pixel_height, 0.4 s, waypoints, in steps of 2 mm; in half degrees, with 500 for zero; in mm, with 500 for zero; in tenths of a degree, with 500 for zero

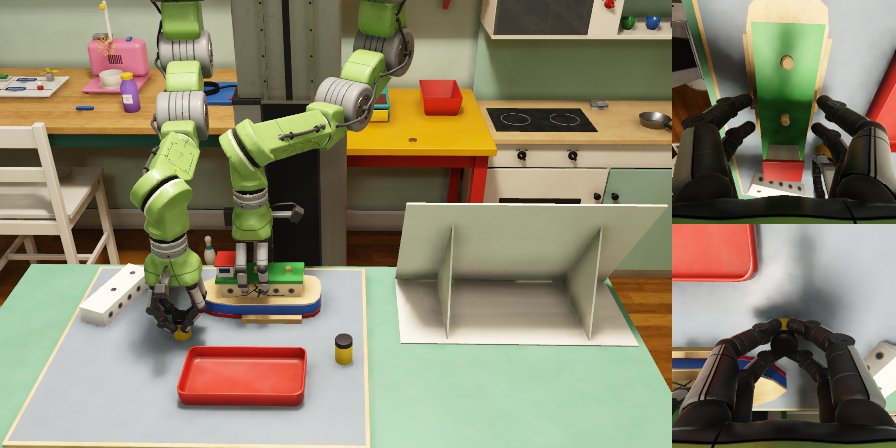R -278 761 919, 0 100 0, -100 0 -1, 4, tips 19 -9 146, 18 11 146, -18 7 146, -18 -6 146. L -150 721 1008, 0 100 0, 0 0 -100, 71, tips 19 44 147, 18 -43 147, -18 -43 146, -18 43 147. Base. Camera 1585, 0 52 85, 100 0 0

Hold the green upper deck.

R180319412500500500496t500501499i500498499m500498499r500501499 L256270432500500500492t500495500i500505500m500505500r500495500 B500500500
